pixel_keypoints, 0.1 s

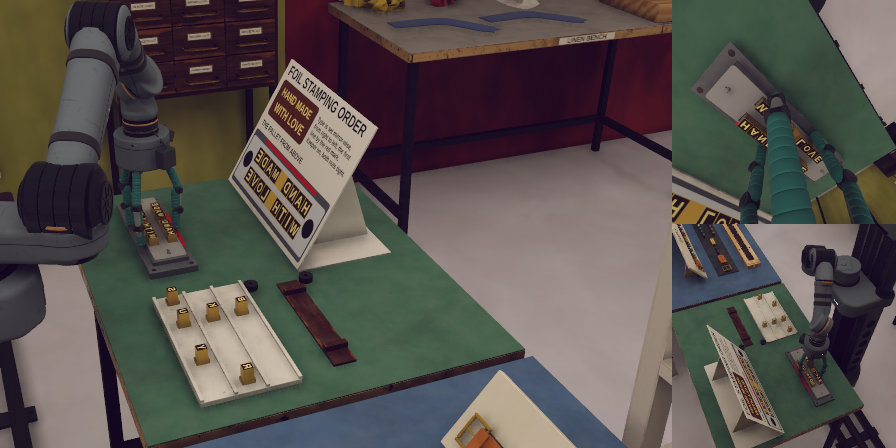R -359 7 1745, -2 89 46, -92 17 -36, 90. Base. Camera 853, 2 -88 -47

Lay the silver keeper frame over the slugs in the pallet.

R309419500343497501283511499 B500500500
